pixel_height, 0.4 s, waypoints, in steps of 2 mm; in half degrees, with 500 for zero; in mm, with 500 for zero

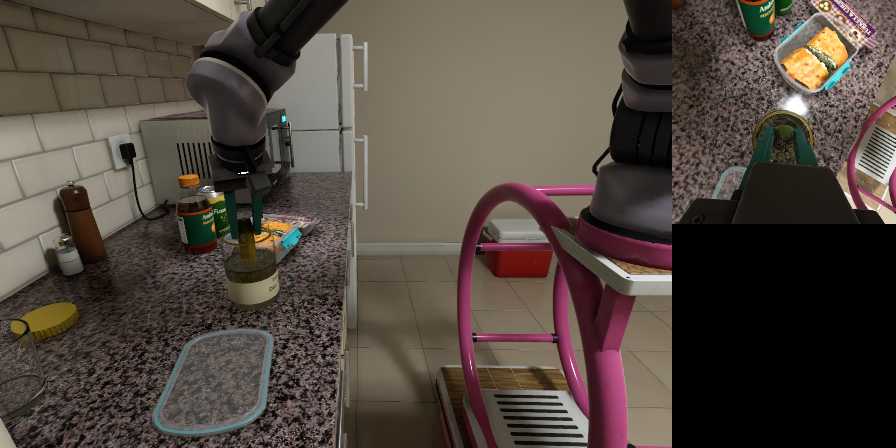R -155 214 545, -15 91 38, 92 -1 38, 25. Camera 1254, -1 36 93, 100 3 0

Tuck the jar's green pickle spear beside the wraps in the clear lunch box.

R229194553513455472498
